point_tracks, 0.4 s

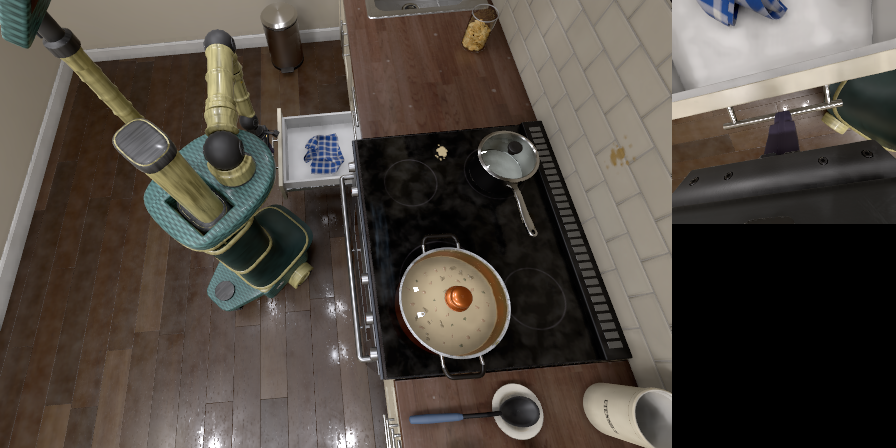R -309 -352 1553, 24 34 91, 8 92 -37, 0. Camera 1864, -3 -36 -93
0: (259.2, 134.7, 1.444)
1: (270.5, 147.7, 1.556)
2: (270.5, 151.3, 1.549)

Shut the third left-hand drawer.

0: (261.1, 134.4, 1.444)
1: (272.4, 147.5, 1.556)
2: (272.4, 151.0, 1.549)
